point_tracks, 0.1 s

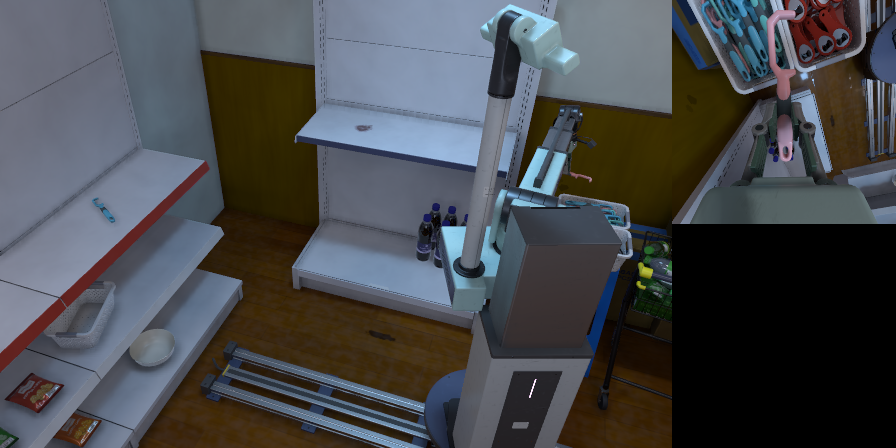R 914 -219 2233, 15 85 51, -60 48 -63, 18. Base. Camera 1621, -1 -80 -60
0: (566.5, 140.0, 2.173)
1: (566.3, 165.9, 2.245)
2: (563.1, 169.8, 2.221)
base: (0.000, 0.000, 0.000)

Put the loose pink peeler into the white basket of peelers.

0: (577.4, 148.4, 2.202)
1: (576.0, 174.3, 2.271)
2: (575.0, 176.6, 2.257)
